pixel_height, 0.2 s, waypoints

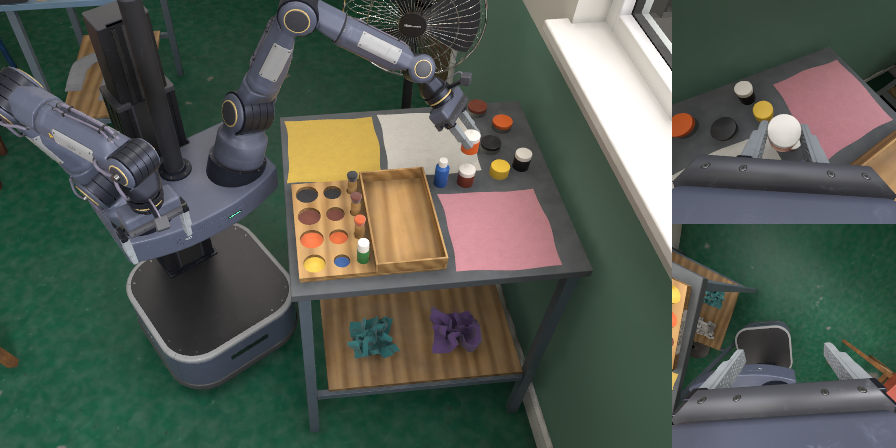R -362 1021 829, 0 100 0, -80 0 -60, 110. L 328 1103 1227, 63 71 -32, -46 1 -89, 43. Base. Camera 1238, -1 76 65, 100 1 0

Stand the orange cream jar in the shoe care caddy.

R160242216500500500500 L457143139500489500497 B500500500
